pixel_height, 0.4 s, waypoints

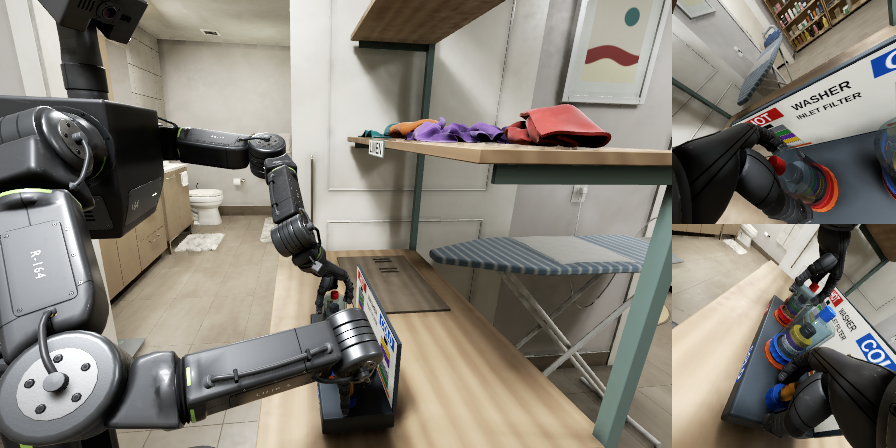R 31 437 461, 0 100 0, 19 0 98, 42, tips 13 12 105, 20 66 105, 5 66 106, -8 34 55, -19 34 49. L 4 372 658, 0 100 0, -78 0 -63, 69, tips 13 1 105, 20 -80 105, 5 -80 106, -8 -34 55, -18 -33 50. Base. Camera 493, 1 27 96, 100 -2 0

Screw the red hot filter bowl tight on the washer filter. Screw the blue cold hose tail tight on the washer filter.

R347392058500499500497t500503500i500497500m500496500r500500500l501499501 L333302123500498500498t500497500i500503500m500503500r500500500l501500500 B500500500
